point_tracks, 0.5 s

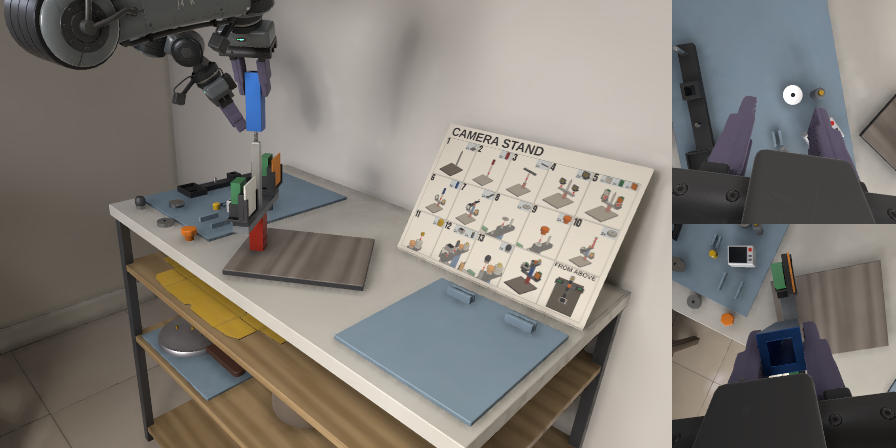R -154 -259 994, 3 69 73, 99 10 -14, 34. L -243 -252 1308, 45 71 54, 41 38 -83, 48. Base. Camera 511, 4 -92 -39
0: (243.6, 24.8, 0.907)
1: (240.0, 84.9, 0.998)
2: (267.5, 86.7, 0.991)
10: (209.6, 80.4, 1.243)
11: (241.0, 124.9, 1.280)
12: (233.9, 118.9, 1.337)
base: (0.000, 0.000, 0.000)

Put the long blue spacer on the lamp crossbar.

0: (242.8, 39.6, 0.918)
1: (241.8, 97.8, 1.009)
2: (263.9, 99.3, 1.003)
10: (209.7, 80.4, 1.243)
11: (241.1, 124.9, 1.280)
12: (234.1, 118.9, 1.337)
